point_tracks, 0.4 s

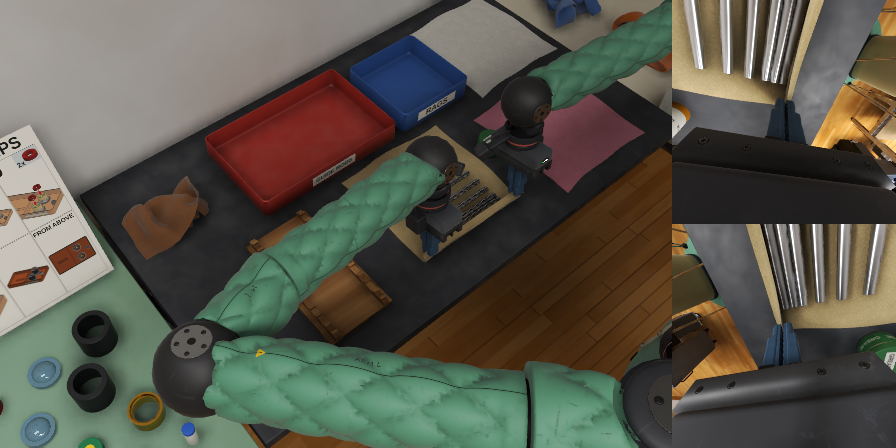R 353 -71 1356, 10 68 72, -61 -53 59, 2. L 174 42 1273, 10 68 73, 62 53 -58, 2. Base. Camera 1091, 0 -59 -81
0: (520.8, 139.5, 1.269)
1: (519.3, 189.6, 1.350)
2: (510.7, 184.0, 1.363)
10: (429.2, 200.0, 1.186)
11: (433.6, 249.2, 1.267)
12: (425.3, 242.7, 1.280)
base: (0.000, 0.000, 0.000)

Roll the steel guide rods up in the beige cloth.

0: (514.1, 131.8, 1.273)
1: (515.6, 183.4, 1.349)
2: (506.7, 178.1, 1.363)
10: (422.4, 191.1, 1.191)
11: (428.8, 242.2, 1.268)
12: (421.3, 236.7, 1.280)
